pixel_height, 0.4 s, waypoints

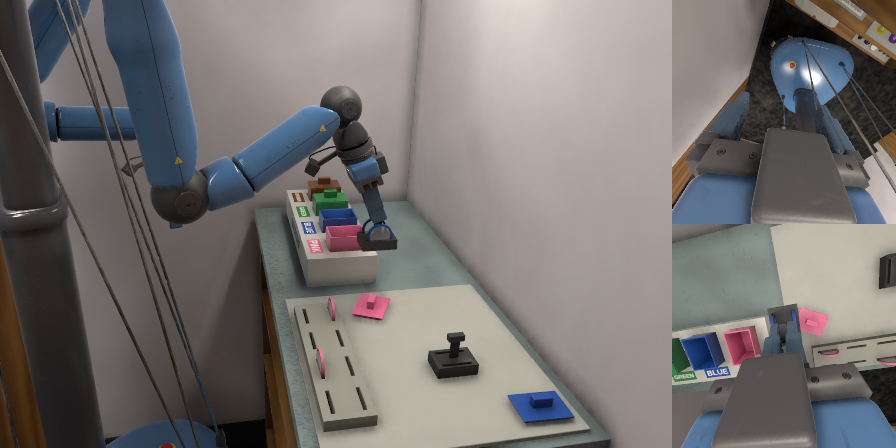R 90 432 1059, 34 94 6, 19 -1 -98, 11. L -387 552 1315, 0 100 0, 44 0 -90, 94. Base. Camera 617, 1 40 92, 100 -2 0

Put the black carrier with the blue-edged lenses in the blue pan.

R346183193501501501489 L170214064
